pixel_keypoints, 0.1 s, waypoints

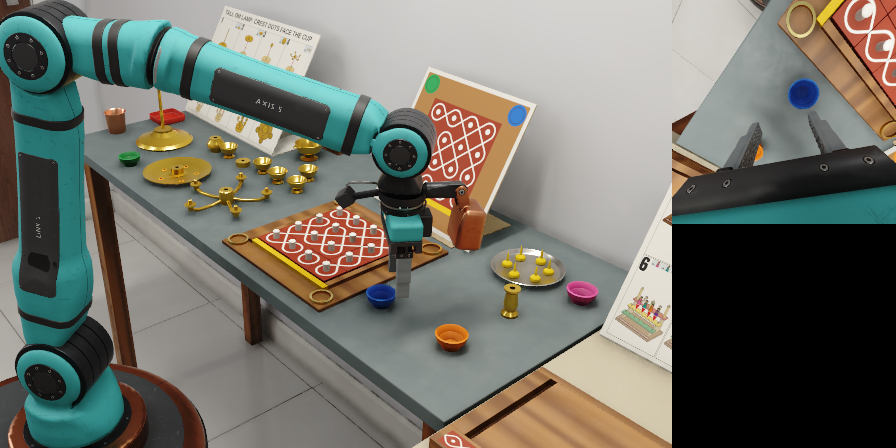R 98 82 1195, 0 88 47, -8 -47 88, 65. Camera 703, 0 -89 -46

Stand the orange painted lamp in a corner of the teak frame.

R600500462595630460596582466
